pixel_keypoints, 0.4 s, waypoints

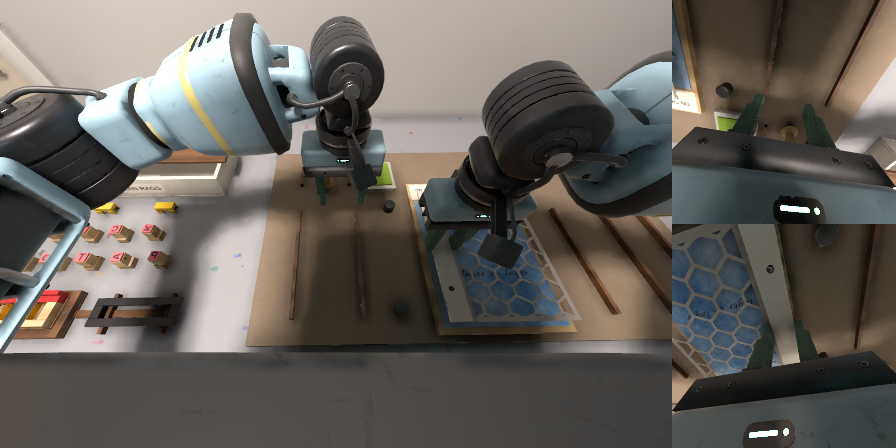R 167 28 376, 0 54 84, -100 1 -1, 29. L 10 -48 422, 0 54 84, -100 1 0, 54. Base. Head 0 57. Camera 396, 0 -54 -84

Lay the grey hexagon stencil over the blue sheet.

R641461548616530535592530535 L506374500 B500500500
